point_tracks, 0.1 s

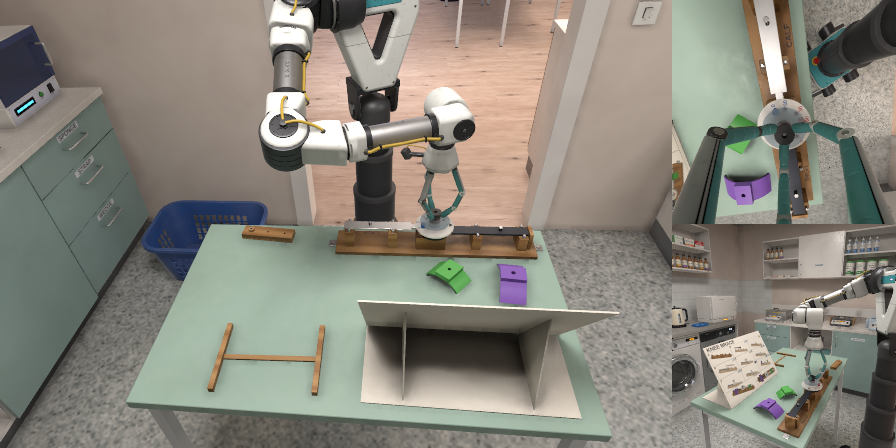R 257 -29 1195, 7 77 64, 71 -49 51, 23, tips 0 -17 198, 16 10 198, -16 9 198. Base. Camera 877, -7 -76 -64
0: (438.1, 173.1, 1.118)
1: (429.5, 215.8, 1.184)
2: (439.5, 207.9, 1.206)
3: (0.000, -0.017, 0.198)
4: (0.016, 0.010, 0.198)
5: (-0.016, 0.009, 0.198)
base: (0.000, 0.000, 0.000)

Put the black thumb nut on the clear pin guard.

0: (438.2, 173.7, 1.119)
1: (430.6, 214.6, 1.190)
2: (438.6, 210.2, 1.201)
3: (0.000, 0.000, 0.192)
4: (-0.007, -0.002, 0.189)
5: (0.005, -0.005, 0.190)
